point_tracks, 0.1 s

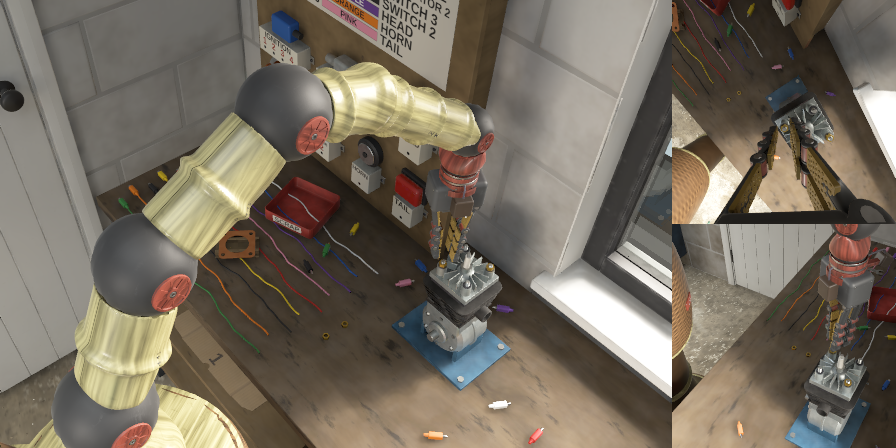R 198 42 1366, -2 68 74, 98 -12 13, 19. Base. Camera 1306, 2 -68 -73
0: (452.4, 199.8, 1.278)
1: (433.1, 247.2, 1.364)
2: (453.9, 244.5, 1.369)
base: (0.000, 0.000, 0.000)

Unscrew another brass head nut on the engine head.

0: (452.1, 201.2, 1.280)
1: (433.0, 248.4, 1.366)
2: (453.5, 245.8, 1.371)
